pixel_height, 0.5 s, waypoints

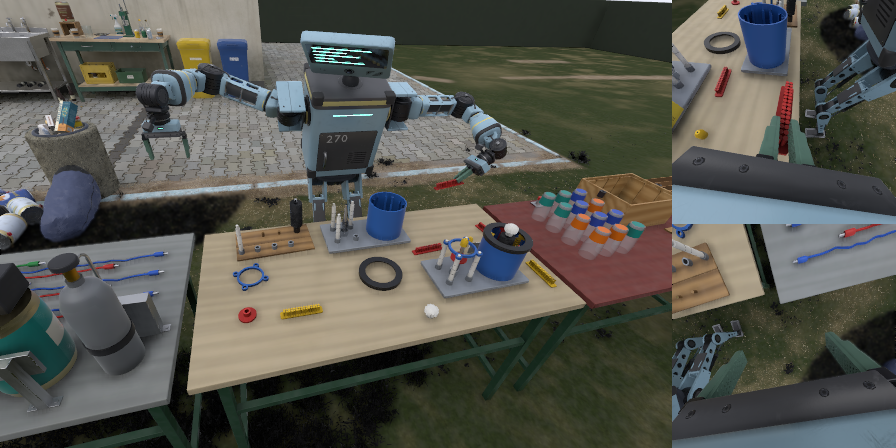R -583 505 1070, 0 100 0, -97 0 -24, 110. L 576 649 1251, -76 61 -24, -19 14 97, 13. Base. Camera 833, 3 59 80, 100 -4 0

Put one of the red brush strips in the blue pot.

R169154328500500500500 L441173237478519446495 B500500500
